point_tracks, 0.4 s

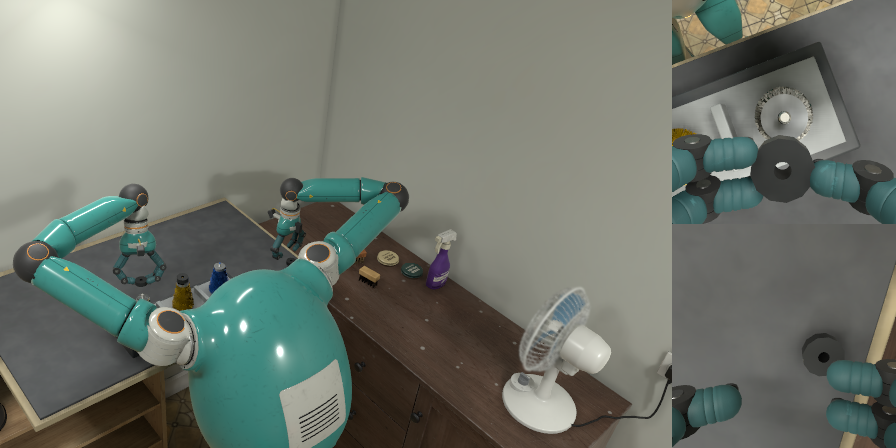R -157 92 2082, -12 82 55, 57 -40 72, 43, tips 0 -31 129, 12 30 130, -12 30 131. L -514 157 1738, -1 95 30, -94 9 -32, 23, tips 0 21 129, 12 -21 130, -12 -18 130. Base. Camera 1323, 11 -82 -56
0: (288.1, 220.8, 2.016)
1: (278.9, 256.6, 2.060)
2: (291.4, 248.0, 2.105)
3: (0.000, -0.031, 0.129)
4: (0.012, 0.030, 0.130)
5: (-0.012, 0.030, 0.131)
10: (136.4, 239.5, 1.702)
11: (131.5, 283.5, 1.731)
12: (148.6, 281.6, 1.745)
13: (0.000, 0.021, 0.129)
14: (0.012, -0.021, 0.130)
15: (-0.012, -0.018, 0.130)
base: (0.000, 0.000, 0.000)

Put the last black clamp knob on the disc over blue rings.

0: (295.1, 222.9, 2.047)
1: (288.0, 258.9, 2.089)
2: (296.4, 248.6, 2.138)
4: (0.012, 0.030, 0.131)
5: (-0.012, 0.030, 0.130)
10: (136.4, 239.5, 1.702)
11: (134.4, 283.2, 1.733)
12: (145.6, 281.9, 1.742)
13: (0.000, 0.018, 0.128)
14: (0.012, -0.016, 0.128)
15: (-0.012, -0.017, 0.130)
